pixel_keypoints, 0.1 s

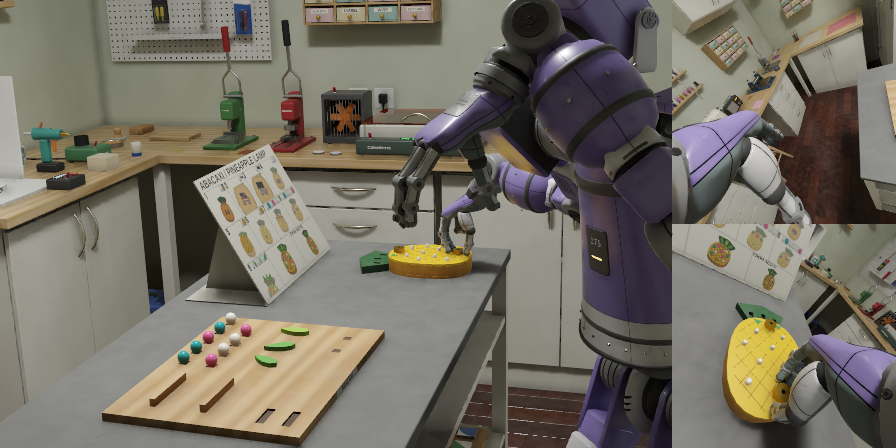R 278 55 2278, 6 96 26, -67 -15 73, 30, tips 15 24 124, 24 69 126, 7 70 125, -10 40 66. L 129 -19 1160, 4 97 26, 93 -13 35, 96, tips 15 12 123, 21 -106 124, 4 -106 125, -13 -107 122. Base. Camera 1569, -4 -96 -26

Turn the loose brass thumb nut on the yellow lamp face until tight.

R619457501632535504608532497t500500500i500500499m500500500r500500500 L609320500 B500500500
